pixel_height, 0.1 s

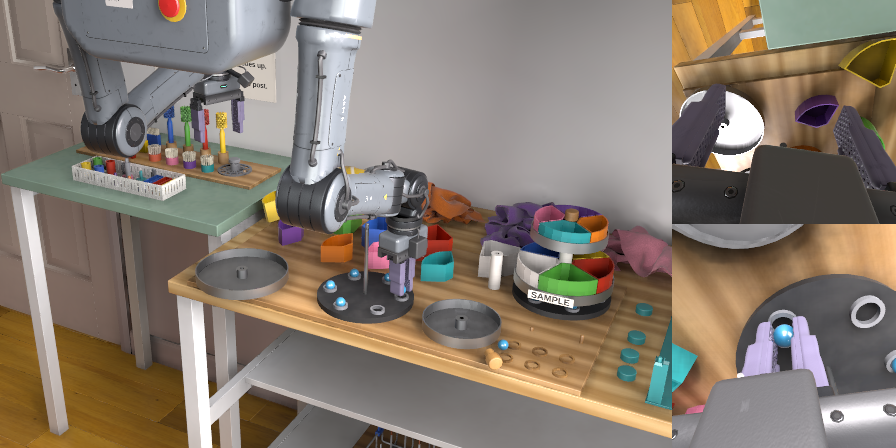R 136 780 1444, 1 100 0, -68 0 -73, 16. L -256 572 1778, 0 100 0, 73 0 69, 94. Base. Camera 830, 0 41 91, 100 -1 0

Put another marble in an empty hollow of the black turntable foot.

R401286048500500500484 L218130257 B500500500
